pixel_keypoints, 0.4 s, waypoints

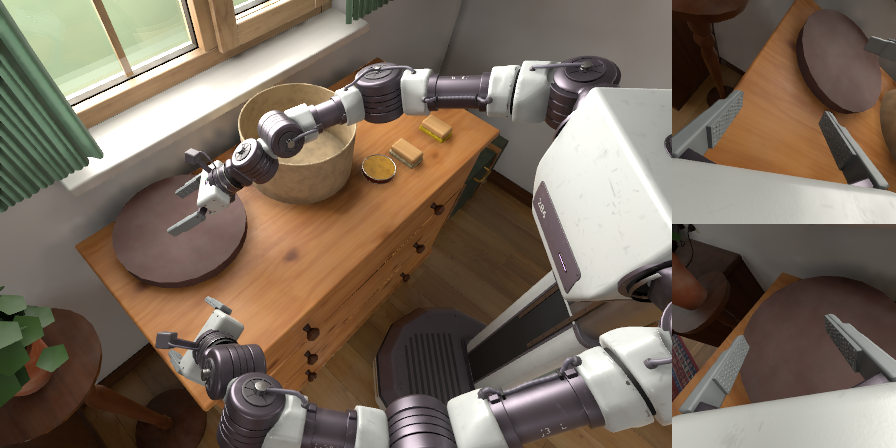R -351 -29 872, -83 43 36, -11 -76 64, 104. L -272 200 747, -56 -5 83, 50 -82 29, 104. Camera 847, 6 -55 -84

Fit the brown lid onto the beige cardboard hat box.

R380466521340531538347464521 L370687511371617509332702509
